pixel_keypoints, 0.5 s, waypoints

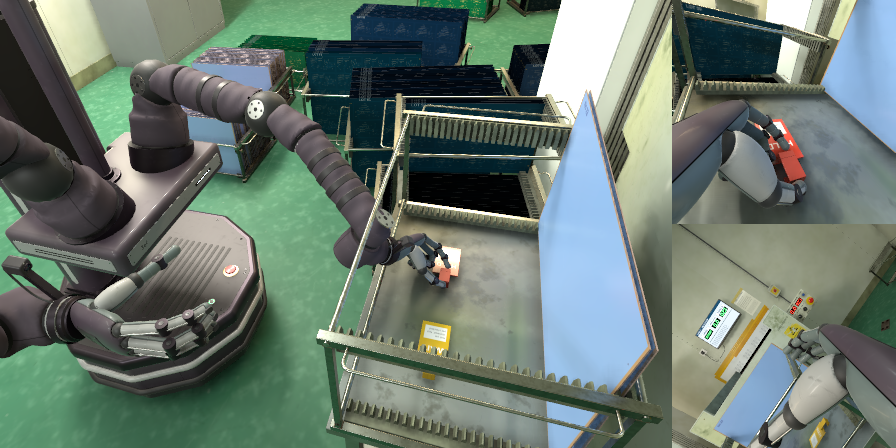R -198 75 582, 84 -46 29, 52 53 -67, 114, tips 15 -24 137, 21 109 141, 4 109 141, -13 110 136, -28 111 118. L 251 114 1027, 73 64 23, -36 65 -68, 28, tips 15 -10 140, 16 -71 141, 7 -35 80, -9 -32 70, -22 -32 62. Camera 1234, -6 -74 -67

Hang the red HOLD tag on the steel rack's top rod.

R261654500337540500367632500 L570523500604581502608562498t500500499i500508499m500500500r500500500l500501501
